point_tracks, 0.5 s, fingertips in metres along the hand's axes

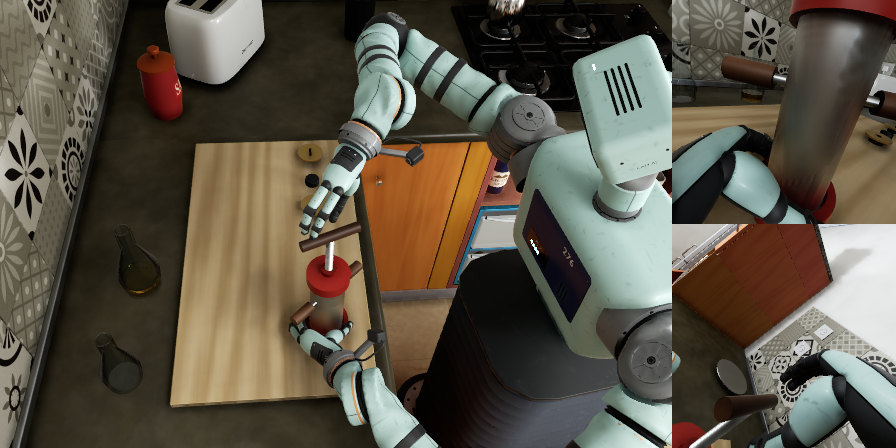R -18 -1 841, -35 84 42, -40 27 -88, 64, tips 13 1 104, 18 78 105, 3 78 105. L -22 175 1041, 15 -30 94, 98 19 -10, 72, tips 15 6 105, 17 -77 106, 4 -79 106. Base. Camera 1868, 4 -62 -78
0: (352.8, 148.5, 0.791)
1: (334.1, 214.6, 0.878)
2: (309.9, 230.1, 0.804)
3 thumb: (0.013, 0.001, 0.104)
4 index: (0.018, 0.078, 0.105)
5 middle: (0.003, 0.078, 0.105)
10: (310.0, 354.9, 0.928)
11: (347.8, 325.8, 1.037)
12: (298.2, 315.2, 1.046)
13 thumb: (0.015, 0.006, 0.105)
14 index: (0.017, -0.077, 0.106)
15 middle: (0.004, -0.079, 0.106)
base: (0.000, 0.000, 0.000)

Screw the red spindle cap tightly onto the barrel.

0: (371.9, 182.9, 0.756)
1: (351.1, 248.1, 0.843)
2: (326.8, 267.9, 0.769)
10: (309.6, 356.0, 0.931)
11: (343.5, 326.0, 1.040)
12: (302.2, 317.2, 1.048)
13 thumb: (0.012, -0.036, 0.104)
14 index: (0.017, -0.048, 0.102)
15 middle: (0.002, -0.063, 0.104)
